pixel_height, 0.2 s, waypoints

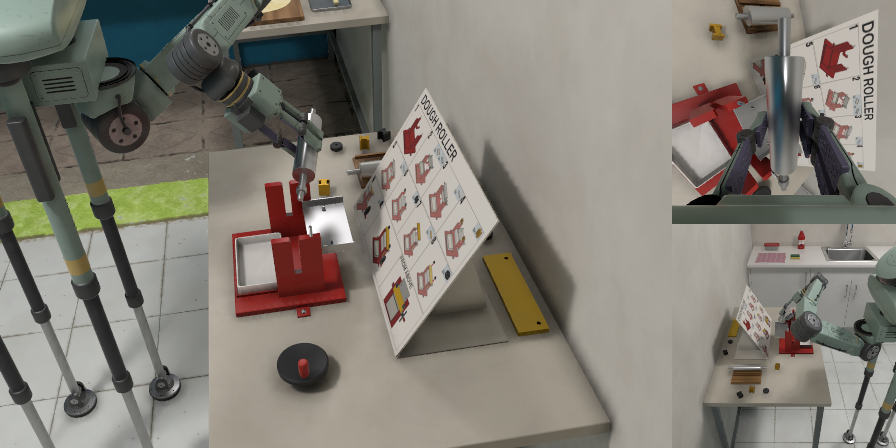R -93 653 1062, 65 75 9, 76 -63 -19, 39. Base. Camera 889, -3 62 78, 100 5 0

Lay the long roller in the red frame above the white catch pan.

R287163224485484486490 B500500500
